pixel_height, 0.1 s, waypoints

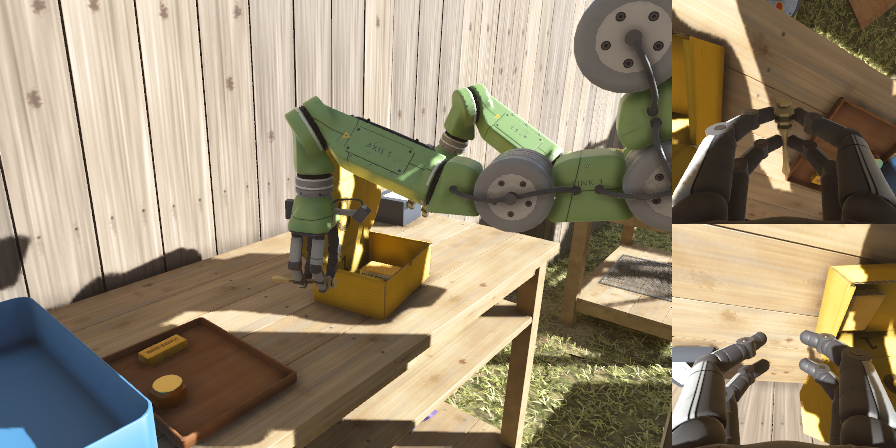R 206 341 1154, -32 93 19, -53 0 -85, 36, tips 18 -26 146, 18 26 146, -18 26 146, -18 -26 146. L -35 361 782, 0 100 0, -31 -1 -95, 16, tips 18 16 146, 18 -16 146, -18 -8 146, -18 11 146. Base. Camera 480, 0 32 95, 100 0 0

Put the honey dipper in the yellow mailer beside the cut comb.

R423204139500500500501t500500500i500500499m500499500r500500500 L328271119501516499486t500488495i500517493m500518491r500482492 B500501500
